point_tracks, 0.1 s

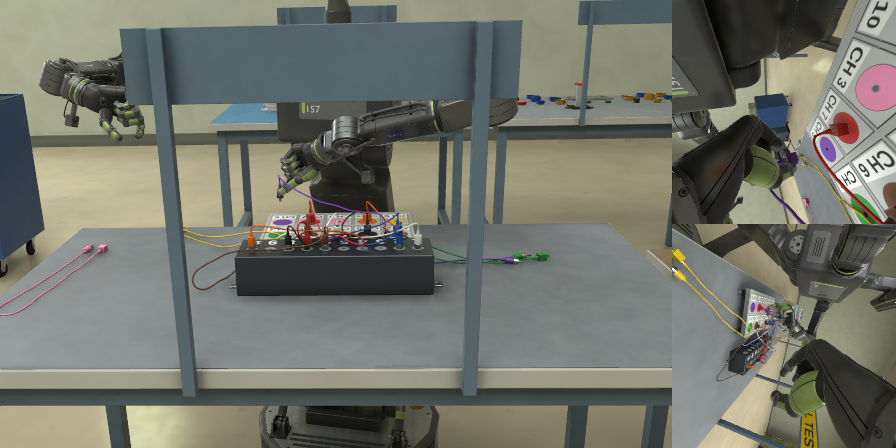R -434 -186 1447, 41 71 -57, 89 -17 42, 13, tips 15 27 124, 15 66 125, 6 43 74, -10 40 66, -22 39 59. L -120 -78 1556, -76 64 16, 6 30 -95, 3, tips 16 -34 124, 16 -58 126, 7 -45 63, -10 -43 56, -22 -42 51. Base. Camera 530, -2 -95 -31
0: (113.9, 98.9, 1.516)
1: (118.9, 134.7, 1.440)
2: (134.9, 132.9, 1.454)
3: (0.015, 0.027, 0.124)
4: (0.015, 0.066, 0.125)
5: (0.006, 0.043, 0.074)
6: (-0.010, 0.040, 0.066)
7: (-0.022, 0.039, 0.059)
10: (321.9, 153.2, 1.537)
11: (281.5, 189.4, 1.545)
12: (281.7, 186.7, 1.567)
13: (0.016, -0.034, 0.124)
14: (0.016, -0.058, 0.126)
15: (0.007, -0.045, 0.063)
16: (-0.010, -0.043, 0.056)
17: (-0.022, -0.042, 0.051)
base: (0.000, 0.000, 0.000)

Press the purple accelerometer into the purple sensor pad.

0: (114.0, 98.9, 1.515)
1: (119.1, 134.7, 1.440)
2: (135.1, 132.9, 1.454)
5: (0.006, 0.044, 0.074)
6: (-0.010, 0.040, 0.067)
10: (322.3, 155.5, 1.537)
11: (281.9, 191.4, 1.548)
12: (282.1, 189.0, 1.567)
13: (0.017, -0.046, 0.121)
14: (0.018, -0.047, 0.122)
16: (-0.010, -0.044, 0.055)
17: (-0.021, -0.041, 0.052)
